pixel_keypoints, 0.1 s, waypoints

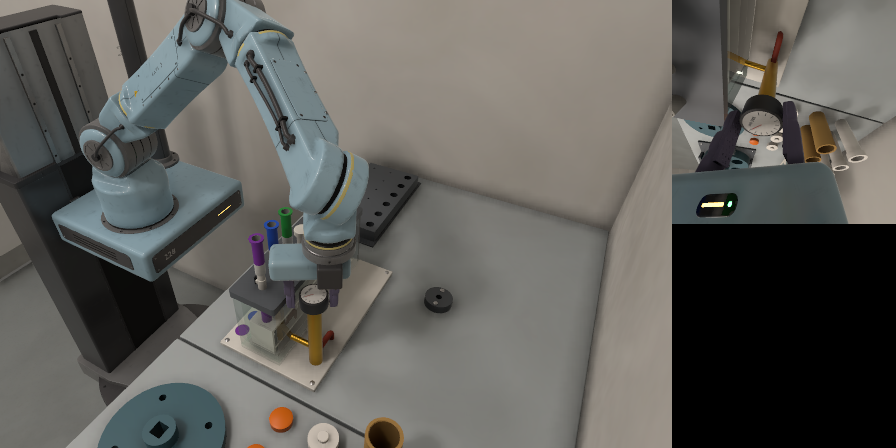R -9 104 663, 0 79 62, 100 -2 3, 48. Camera 1464, 0 -79 -62

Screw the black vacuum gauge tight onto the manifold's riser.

R489505509471611497507594519
